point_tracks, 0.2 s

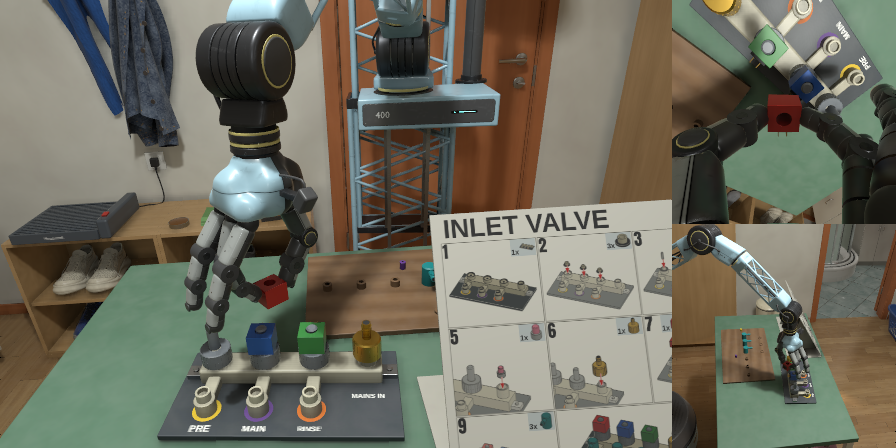R -90 76 601, 3 92 39, -77 27 -58, 28, tips 0 -27 175, 30 94 176, 0 24 177, -30 94 176. Base. Camera 458, -6 -91 -42
0: (259.8, 195.0, 0.554)
1: (283.4, 273.1, 0.615)
2: (252.8, 285.3, 0.587)
3: (0.000, -0.027, 0.175)
4: (0.030, 0.094, 0.176)
5: (0.000, 0.024, 0.177)
6: (-0.030, 0.094, 0.176)
base: (0.000, 0.000, 0.000)

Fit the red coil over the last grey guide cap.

0: (220.0, 205.8, 0.540)
1: (243.0, 288.1, 0.593)
2: (217.6, 292.9, 0.583)
3: (0.000, -0.014, 0.171)
4: (0.030, 0.095, 0.176)
5: (0.000, 0.003, 0.169)
